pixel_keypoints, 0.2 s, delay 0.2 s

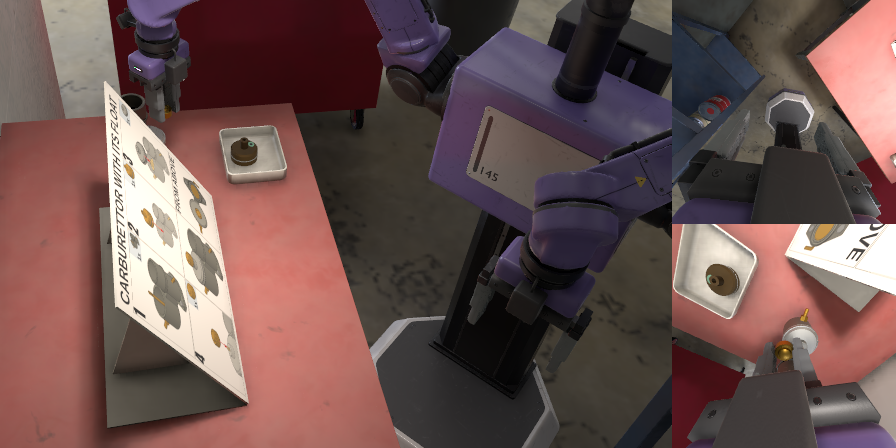R -298 -201 1288, -9 68 73, -55 57 -61, 26. L 213 129 874, -10 68 72, -80 -49 36, 94. Base. Camera 947, 10 -68 -72

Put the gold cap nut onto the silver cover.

R301234490308313489309332492 L709565500
